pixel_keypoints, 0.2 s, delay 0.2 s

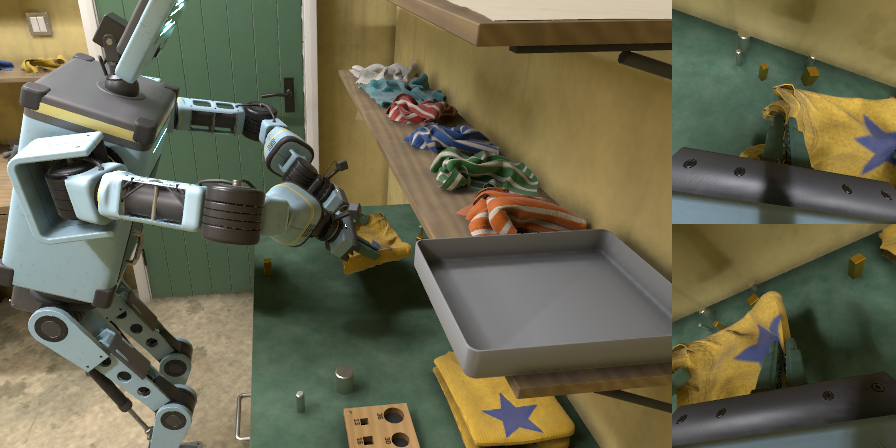R 89 68 1279, 77 44 47, 12 62 -78, 7. L 72 -12 1437, 78 54 31, 11 38 -92, 4. Base. Camera 1600, 0 -88 -47

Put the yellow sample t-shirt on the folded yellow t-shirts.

R498509499535535501537549497 L490455499526493502525490497 B500451501
